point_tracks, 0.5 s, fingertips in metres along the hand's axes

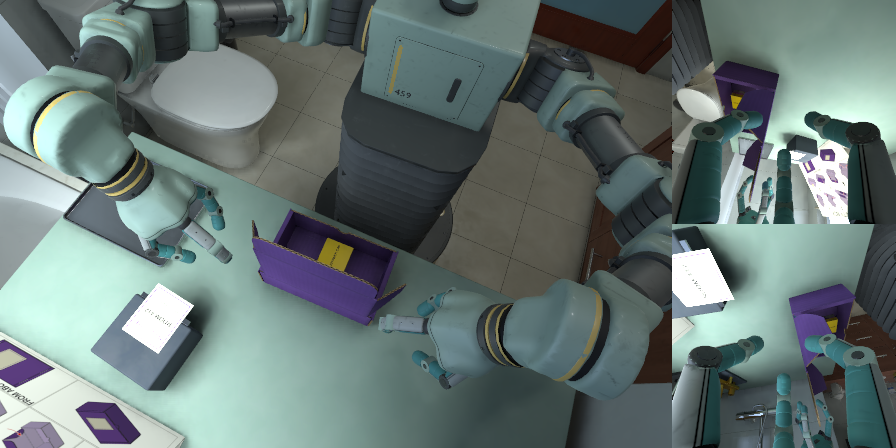R -184 29 565, 32 52 79, 89 -46 -6, 54, tips 0 -35 146, 31 18 147, -30 17 147. L 103 145 528, -41 22 89, 30 95 -10, 54, tips 0 35 147, 31 -18 146, -30 -17 147. Base. Camera 745, 4 -40 -92
0: (150.2, 195.4, 0.471)
1: (185.9, 254.9, 0.568)
2: (230.1, 231.6, 0.563)
3 thumb: (0.000, -0.035, 0.146)
4 index: (0.031, 0.018, 0.147)
5 middle: (-0.030, 0.017, 0.147)
10: (475.8, 332.4, 0.421)
11: (420.2, 357.3, 0.524)
12: (402.6, 303.6, 0.531)
13 thumb: (0.000, 0.035, 0.147)
14 index: (0.031, -0.018, 0.146)
15 middle: (-0.030, -0.017, 0.147)
base: (0.000, 0.000, 0.000)

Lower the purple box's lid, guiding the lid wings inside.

0: (142.5, 211.6, 0.516)
1: (191.5, 261.8, 0.612)
2: (227.1, 246.5, 0.584)
10: (480.4, 357.0, 0.459)
11: (417.3, 361.6, 0.565)
12: (396.9, 319.1, 0.550)
14 index: (0.030, -0.017, 0.146)
